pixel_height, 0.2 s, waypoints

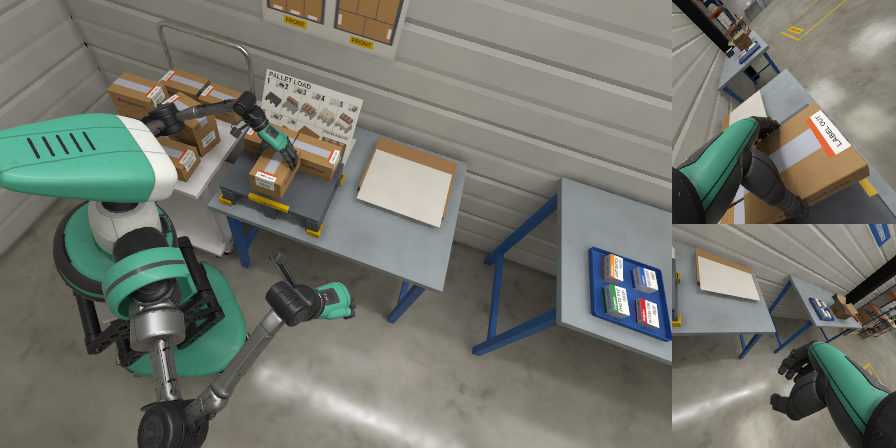R 65 796 253, -1 100 1, 90 0 43, 30, tips 15 24 125, 21 70 125, 4 70 125, -12 70 122, -28 72 109. L -110 954 810, -1 100 -4, -94 0 34, 96, tips 15 15 121, 21 -112 120, 4 -111 124, -13 -111 120, -28 -104 102. Base. Camera 1160, 9 85 51, 99 -11 0

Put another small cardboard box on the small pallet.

R326305365500500500501t500500501i500500500m500499500r500500500l500500500 L275167169500500500500t495483502i500514505m501517502r500510503l500500500 B500500500
